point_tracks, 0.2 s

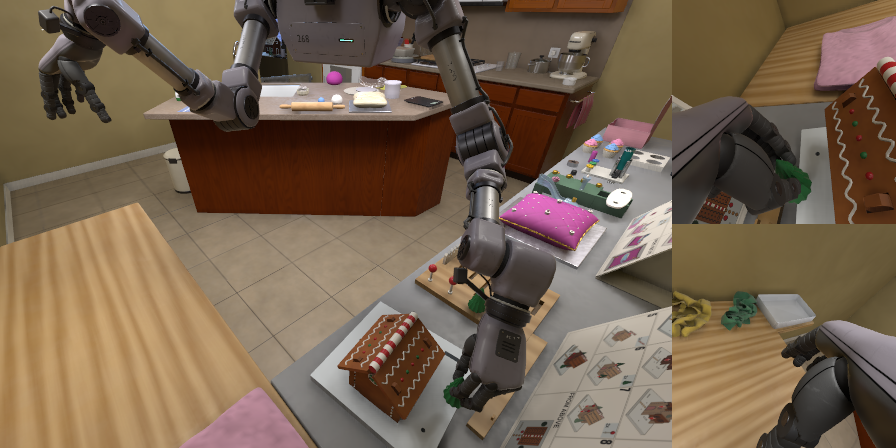R -490 -210 610, -2 87 50, -96 -15 22, 96, tips 15 -12 123, 26 105 124, 5 106 125, -16 106 122, -40 102 103. L 207 271 537, -24 77 60, 26 -54 80, 14, tips 15 -31 124, 21 -58 125, 5 -61 126, -12 -43 56, -28 -40 50. Base. Camera 630, -1 -82 -57
0: (51.7, 41.0, 0.550)
1: (103.0, 115.4, 0.597)
2: (55.3, 111.3, 0.622)
3: (0.015, -0.012, 0.123)
4: (0.026, 0.105, 0.124)
5: (0.005, 0.106, 0.125)
6: (-0.016, 0.106, 0.122)
7: (-0.040, 0.102, 0.103)
10: (496.4, 345.7, 0.465)
11: (457.4, 374.8, 0.550)
12: (458.4, 393.7, 0.523)
13: (0.015, -0.031, 0.124)
14: (0.021, -0.058, 0.125)
15: (0.005, -0.061, 0.126)
16: (-0.012, -0.043, 0.056)
17: (-0.028, -0.040, 0.050)
base: (0.000, 0.000, 0.000)

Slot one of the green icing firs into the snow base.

0: (51.6, 41.0, 0.550)
1: (103.0, 115.4, 0.597)
2: (55.3, 111.3, 0.623)
10: (476.6, 364.8, 0.443)
11: (440.0, 393.9, 0.526)
12: (438.4, 405.5, 0.511)
13: (0.016, -0.048, 0.118)
14: (0.020, -0.050, 0.122)
15: (0.005, -0.051, 0.121)
17: (-0.027, -0.040, 0.051)
